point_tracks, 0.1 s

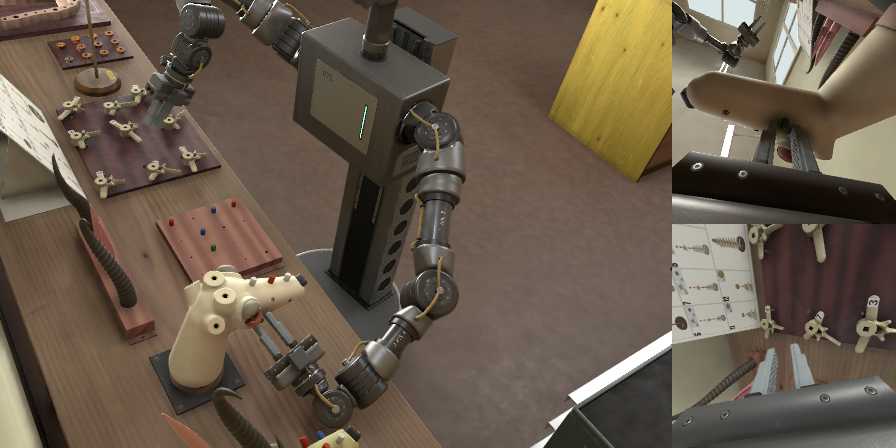R -461 -259 1624, -54 76 35, 55 1 84, 20. L -140 193 1247, -63 -77 9, -71 53 -45, 20. Base. Camera 1162, 13 -72 -68
0: (174.3, 80.5, 1.582)
1: (146.5, 119.4, 1.608)
2: (158.8, 121.6, 1.641)
10: (301.7, 371.3, 1.236)
11: (254.9, 328.8, 1.238)
12: (270.8, 316.3, 1.256)
base: (0.000, 0.000, 0.000)

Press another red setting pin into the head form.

0: (174.2, 80.4, 1.583)
1: (146.4, 119.2, 1.608)
2: (158.7, 121.4, 1.641)
10: (303.3, 372.8, 1.235)
11: (255.4, 331.0, 1.235)
12: (273.2, 316.9, 1.256)
